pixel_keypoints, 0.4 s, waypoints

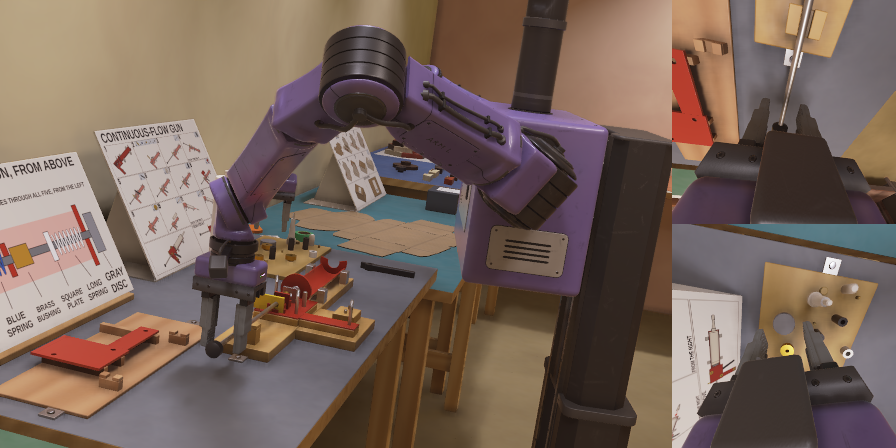R -151 -1 1993, -13 89 44, 99 10 9, 52. L -164 169 1256, -12 97 19, 95 17 -26, 40. Base. Camera 492, 12 -97 -21

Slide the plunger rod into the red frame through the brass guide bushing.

R439427500 L385561470397688472359676473 B500500500
